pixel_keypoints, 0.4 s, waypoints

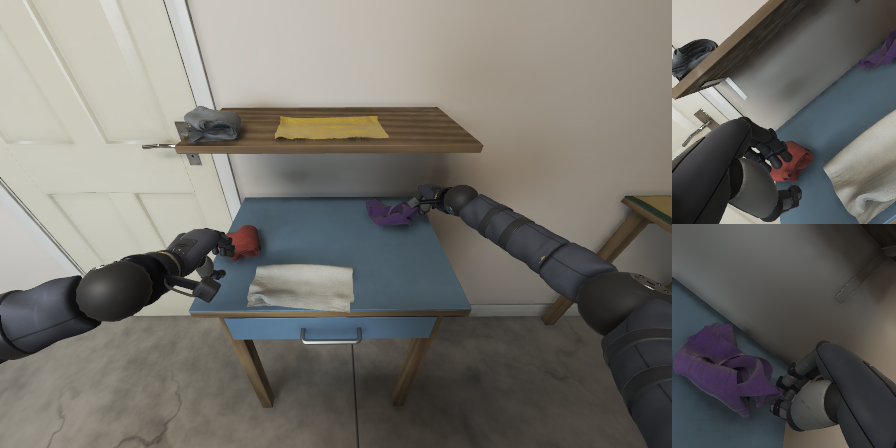R 261 -44 813, -2 50 86, -7 -86 50, 1, tips 15 37 125, 21 53 126, 4 54 126, -13 47 121, -28 49 109. L -234 80 543, 6 45 89, -13 89 -44, 28, tips 15 -25 124, 21 -68 125, 4 -69 125, -13 -69 122, -28 -71 109. Base. Head 0 38. Camera 1329, 0 -79 -62

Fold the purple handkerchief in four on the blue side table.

R599443401584482421584477415t501514495i500492497m500494497r500500500l500501500 L356521499383574497391538502t500501500i500500500m500500500r500501500l500500500 B500500500 E500500
